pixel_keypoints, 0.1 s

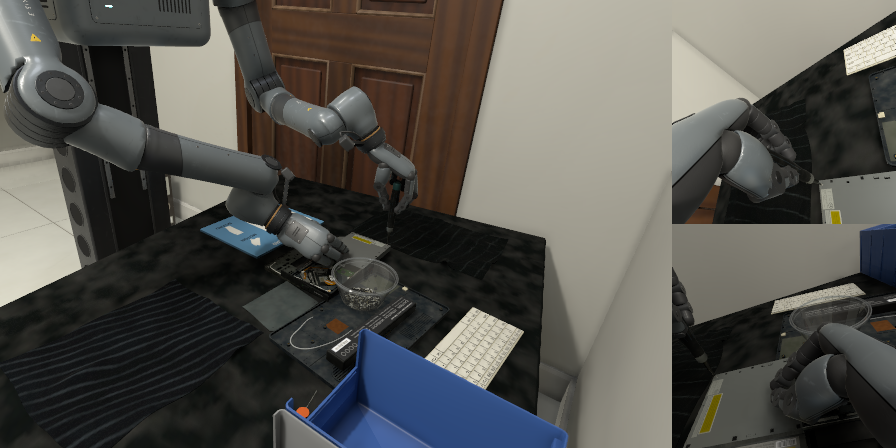R 10 57 863, 59 41 70, 58 39 -72, 0, tips 17 38 122, 24 50 125, 6 44 71, -13 40 63. L 124 -41 878, -4 87 48, -98 -11 13, 8, tips 17 -34 123, 24 -57 124, 6 -59 124, -14 -43 56. Base. Camera 960, 7 -90 -44

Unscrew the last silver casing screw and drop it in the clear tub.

R467506501501537501506543501t498501500i500502500m500500501r500500500 L563394496551472496560472503t505465483i499518492m500520488r500500500 B500500500
